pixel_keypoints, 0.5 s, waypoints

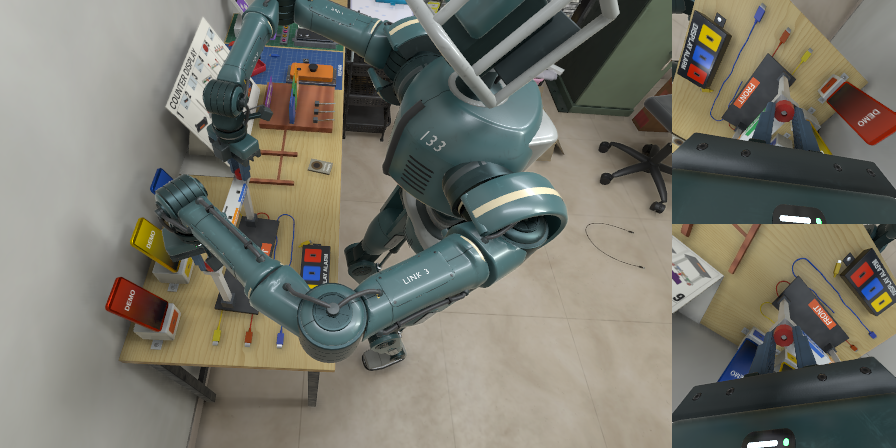R -225 -124 889, -7 54 84, 79 54 -29, 25. L -252 75 759, -6 55 83, -93 28 -26, 25. Base. Camera 906, 6 -54 -84

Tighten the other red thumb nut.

R396364502405416500402425502 L360507502372550513378560488 B500500500
